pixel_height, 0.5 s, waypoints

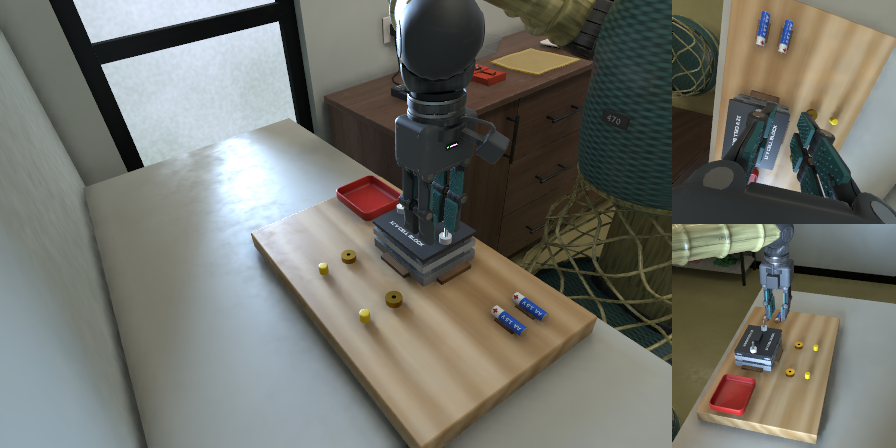R 89 349 462, -1 100 -1, -86 -1 -51, 30. Camera 504, -7 60 80, 99 11 0

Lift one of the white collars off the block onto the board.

R454207155500499499500
